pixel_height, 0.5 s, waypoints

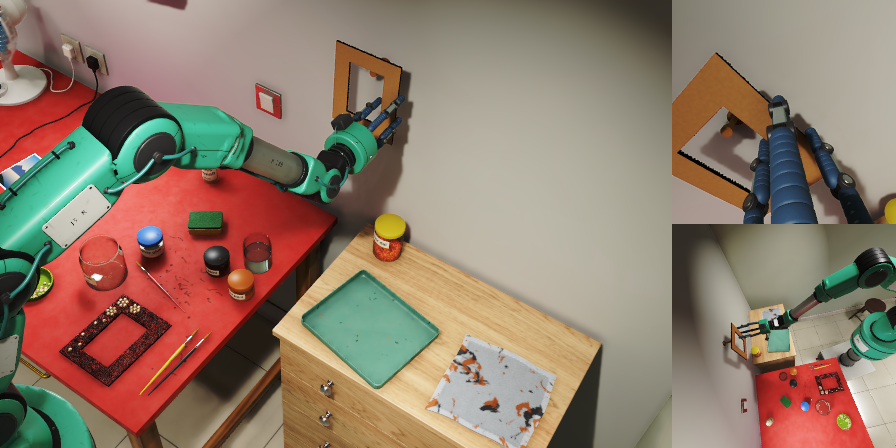R 160 1116 1358, 55 3 83, 83 0 -55, 55. Camera 1660, 2 74 67, 100 -3 0

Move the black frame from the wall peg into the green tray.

R368148510495523535490
